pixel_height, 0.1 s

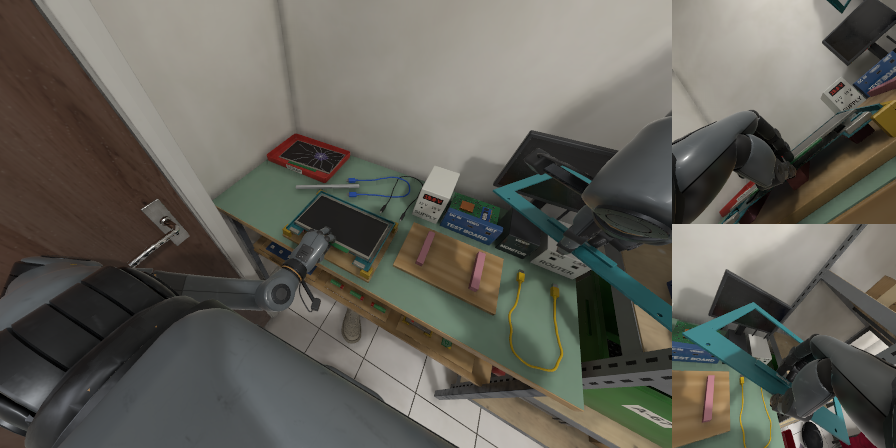R 375 287 196, 16 98 6, 92 -17 36, 27, tips 17 26 123, 26 69 125, 6 70 124, -14 43 57. L -19 548 372, 34 66 67, -37 75 -55, 2, tips 17 -34 124, 24 -51 123, 6 -53 123, -14 -43 56. Base. Camera 604, 0 78 63, 100 0 0

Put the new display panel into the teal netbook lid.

R578240317500500500485t502517496i499490498m500490497r500500500 L329243045497499502498t506459479i499516492m500516490r500500500 B500500500
